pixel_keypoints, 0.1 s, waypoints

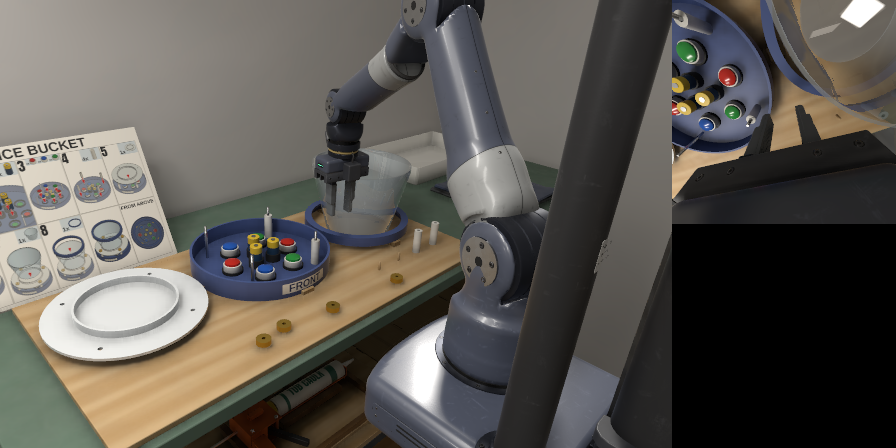R 8 -36 1143, -6 90 43, 81 -21 55, 35. Base. Camera 583, 4 -90 -42

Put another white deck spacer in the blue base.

R541400507526482505544474507 B501499500
